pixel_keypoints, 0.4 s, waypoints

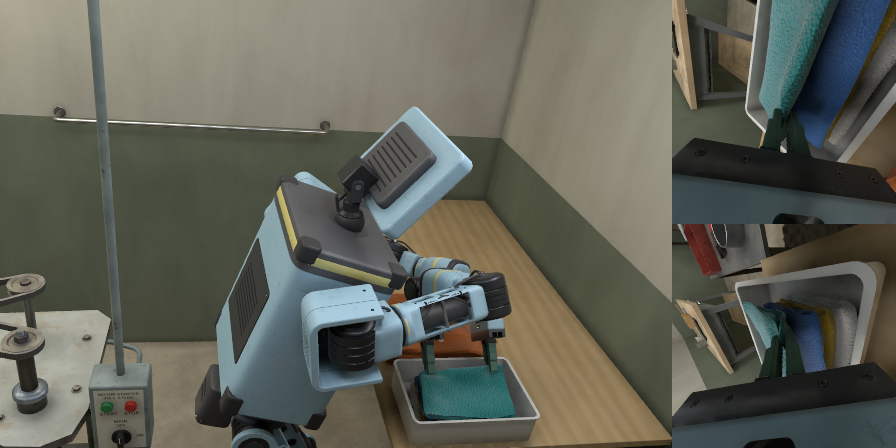R 242 377 1611, 7 96 -25, -25 26 93, 7. L 410 377 1639, 6 96 -27, -22 27 94, 9. Base. Camera 1981, 11 -87 -47

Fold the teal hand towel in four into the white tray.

R585645509590714517587714512 L645644510647711513651711517 B500500500
